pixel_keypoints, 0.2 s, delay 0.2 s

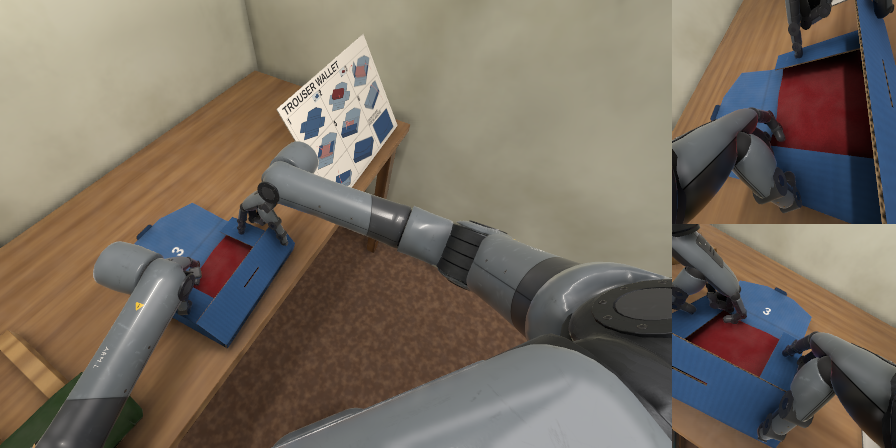R -171 22 755, 3 79 61, -88 -27 39, 69, tips 17 -11 122, 29 105 124, 6 44 75, -13 40 66. L -317 157 702, 7 79 61, 22 59 -78, 29, tips 18 -15 108, 27 -77 109, 6 -44 75, -13 -41 67. Base. Camera 689, 0 -59 -81

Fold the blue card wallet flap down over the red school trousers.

R407445525428516530400500520t502503500i500500500m500500500r500500499 L336548511354622503358593511t500500500i501494502m500500500r500500500 B500500500
